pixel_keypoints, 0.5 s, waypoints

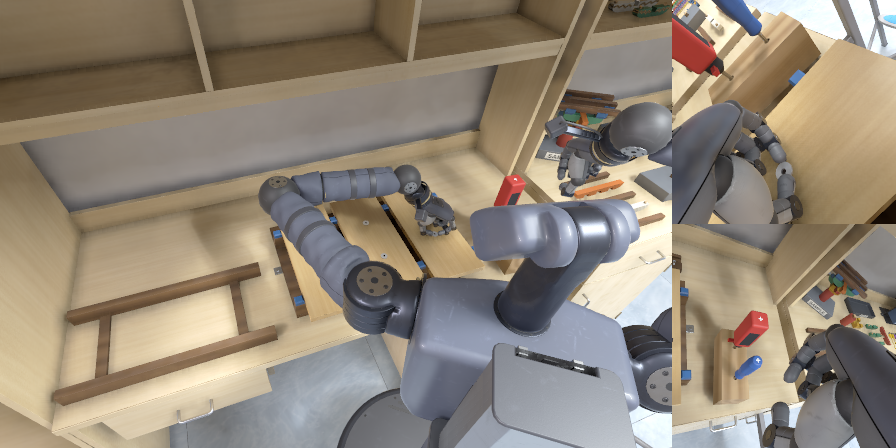R 442 -74 750, -1 69 73, 28 -69 66, 10, tips 18 29 106, 18 65 108, 6 43 74, -10 40 66, -22 39 59. L 276 31 1070, 0 69 72, -100 5 -5, 5, tips 17 -33 106, 18 -60 108, 6 -44 64, -10 -42 58, -22 -41 52. Base. Camera 1624, 1 -69 -72

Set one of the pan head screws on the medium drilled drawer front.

R752364500723448502722436497t500500500i500500500m500500500r500500500l501500499 L606469500591516499603515500t500505501i500495500m500500506r500502505l500502504 B500500500
